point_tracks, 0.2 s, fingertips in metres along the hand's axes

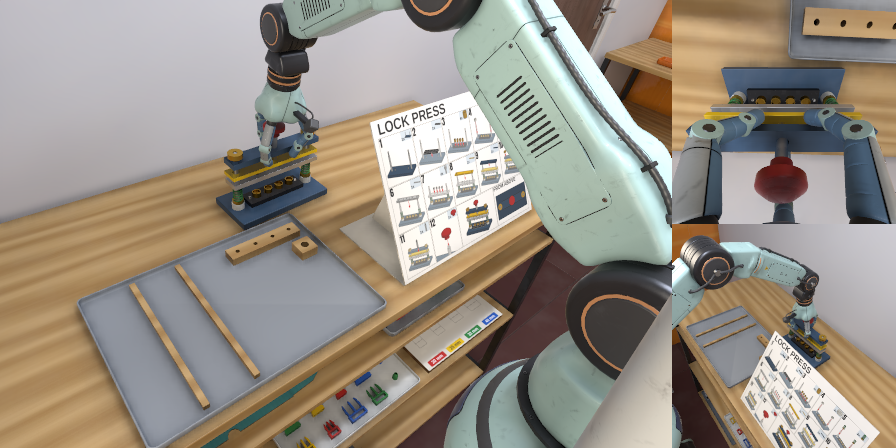R -120 -148 915, -18 69 70, -97 1 -25, 53, tips 0 -34 147, 30 17 147, -31 18 147. Base. Camera 612, 9 -76 -64
0: (280.8, 97.0, 0.830)
1: (293.4, 150.1, 0.924)
2: (256.8, 149.0, 0.905)
3 thumb: (0.000, -0.034, 0.147)
4 index: (0.030, 0.017, 0.147)
5 middle: (-0.031, 0.018, 0.147)
base: (0.000, 0.000, 0.000)

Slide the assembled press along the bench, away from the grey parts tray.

0: (280.9, 97.1, 0.830)
1: (292.0, 150.2, 0.923)
2: (258.5, 149.2, 0.906)
3 thumb: (0.000, -0.029, 0.147)
4 index: (0.026, 0.014, 0.147)
